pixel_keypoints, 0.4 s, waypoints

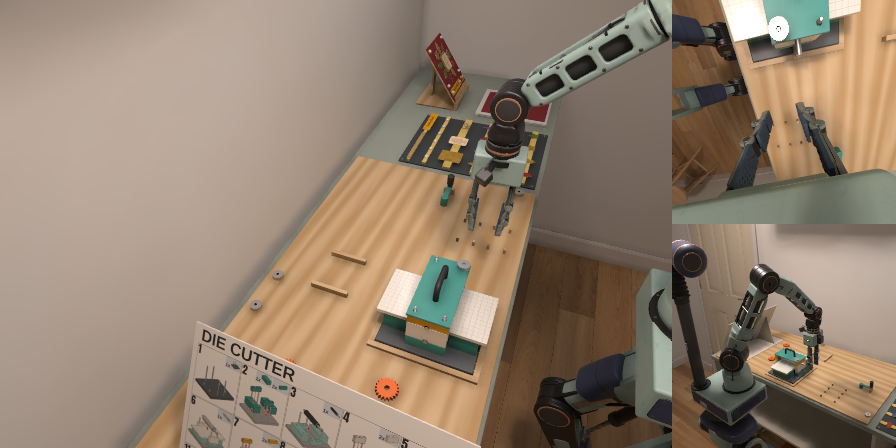R 324 -3 1022, 4 76 65, -93 -21 30, 44. Base. Camera 1657, -4 -76 -65

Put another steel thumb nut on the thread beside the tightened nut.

R674405597676467601650471580 B500500500
